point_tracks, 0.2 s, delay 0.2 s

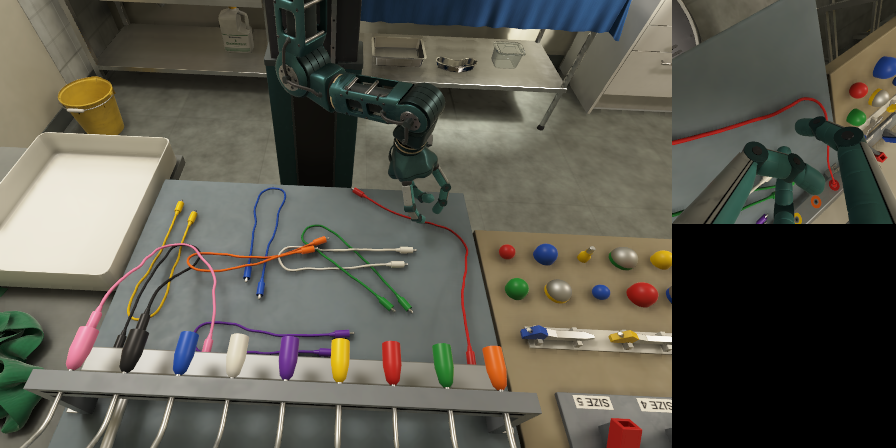R 189 -29 809, 34 81 47, 43 31 -84, 35, tips 0 29 106, 20 12 152, -21 12 152. Base. Camera 1526, 3 -61 -79
0: (410.1, 159.1, 0.752)
1: (415.9, 205.8, 0.832)
2: (432.1, 213.1, 0.786)
3: (0.000, 0.029, 0.106)
4: (0.020, 0.012, 0.152)
5: (-0.021, 0.012, 0.152)
base: (0.000, 0.000, 0.000)

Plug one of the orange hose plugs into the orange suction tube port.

0: (351.9, 165.1, 0.712)
1: (370.7, 211.1, 0.791)
2: (392.0, 210.2, 0.752)
3: (0.000, 0.030, 0.107)
